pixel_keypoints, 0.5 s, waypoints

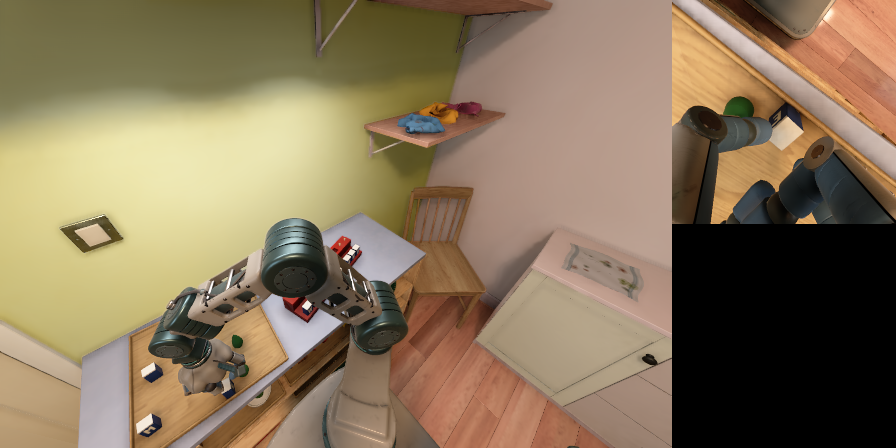R -301 409 586, 0 78 62, -86 32 -40, 32, tips 0 -27 157, -23 0 98, 0 24 157, -21 0 125. Base. Camera 1576, 0 -79 -62

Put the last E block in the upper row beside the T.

R375714546397731537380746543t500500500i500500500m500500500r500500500 B500500500
